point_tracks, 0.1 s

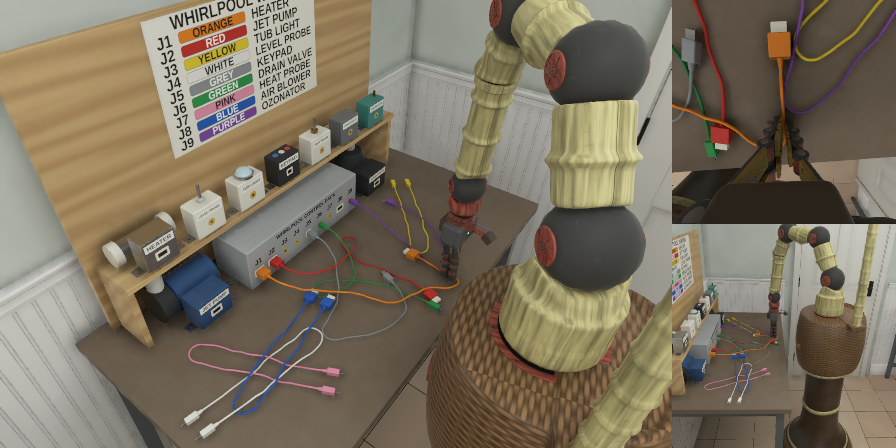R 303 126 1282, 0 77 63, 66 -48 58, 4. Base. Camera 1777, -1 -77 -64
0: (456.2, 236.2, 1.206)
1: (446.9, 272.9, 1.275)
2: (451.6, 268.0, 1.289)
base: (0.000, 0.000, 0.000)

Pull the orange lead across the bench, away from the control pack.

0: (456.3, 236.2, 1.206)
1: (445.2, 274.7, 1.270)
2: (453.4, 266.1, 1.294)
